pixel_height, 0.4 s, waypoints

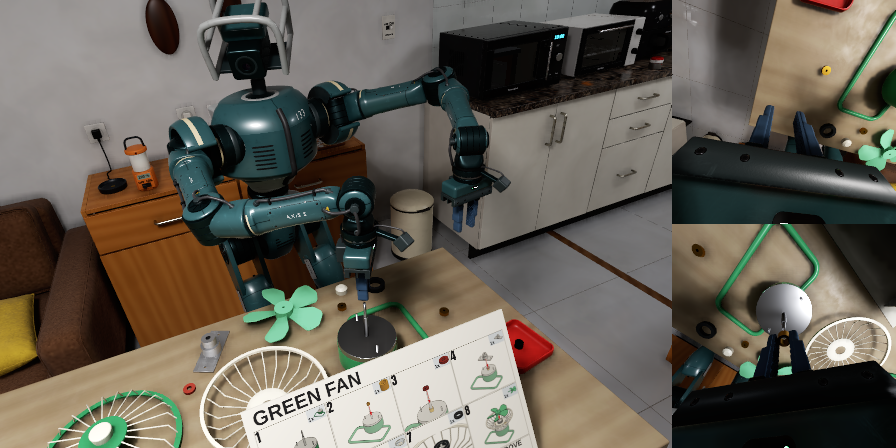R 7 563 668, 0 100 0, -19 0 -98, 16. L 258 563 885, 0 100 0, -88 0 -47, 29. Base. Camera 759, -4 52 85, 100 9 0

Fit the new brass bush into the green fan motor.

R364307148500500500484 L463223196 B500500500
